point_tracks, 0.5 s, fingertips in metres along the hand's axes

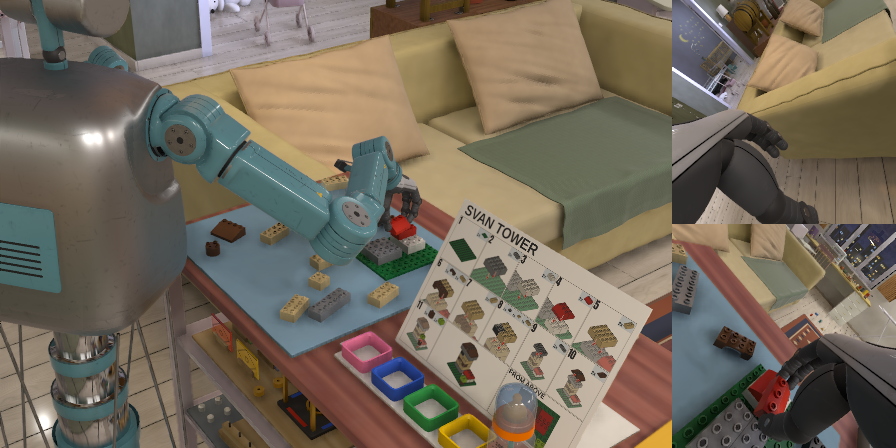R 131 -8 1942, -1 86 50, 69 -36 63, 42, tips 15 19 124, 21 75 125, 4 76 125. L -470 -236 2207, -1 87 50, -27 48 -83, 73, tips 15 -3 124, 21 -91 125, 4 -91 125. Base. Camera 1852, 1 -87 -50
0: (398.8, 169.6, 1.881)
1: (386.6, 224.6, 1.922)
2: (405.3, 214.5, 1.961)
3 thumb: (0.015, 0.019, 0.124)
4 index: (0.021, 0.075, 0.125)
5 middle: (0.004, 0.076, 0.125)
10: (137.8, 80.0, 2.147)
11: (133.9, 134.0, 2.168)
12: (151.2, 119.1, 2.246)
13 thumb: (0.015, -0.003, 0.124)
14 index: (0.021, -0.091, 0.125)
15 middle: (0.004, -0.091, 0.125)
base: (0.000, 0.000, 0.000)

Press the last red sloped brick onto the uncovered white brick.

0: (415.8, 176.0, 1.886)
1: (404.3, 228.8, 1.934)
2: (421.4, 222.6, 1.958)
3 thumb: (0.018, 0.043, 0.118)
4 index: (0.021, 0.059, 0.122)
5 middle: (0.005, 0.067, 0.123)
10: (137.7, 80.0, 2.147)
11: (133.9, 134.0, 2.168)
12: (151.2, 119.1, 2.246)
13 thumb: (0.015, -0.002, 0.124)
